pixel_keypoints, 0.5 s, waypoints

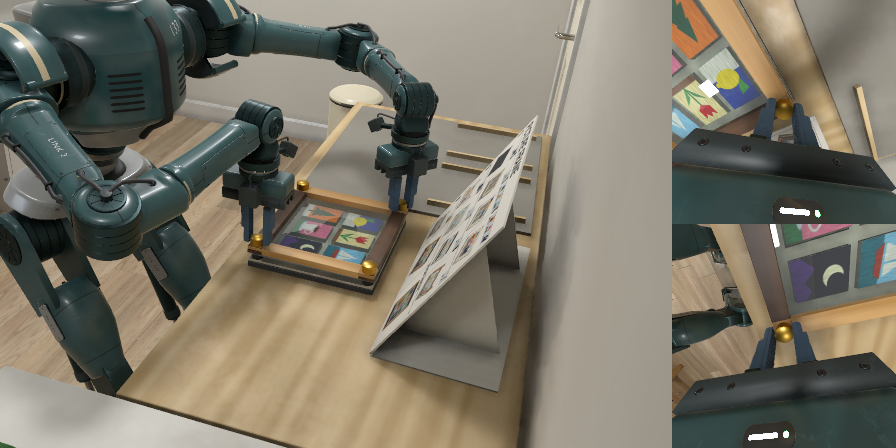R -134 20 1225, -6 86 50, 95 21 -24, 24. L 125 -41 1372, -7 86 51, 86 -20 46, 24. Base. Camera 1504, 7 -86 -51

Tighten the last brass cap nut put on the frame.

R421424500406523483436511516 L571382500565457511562478489 B500500500
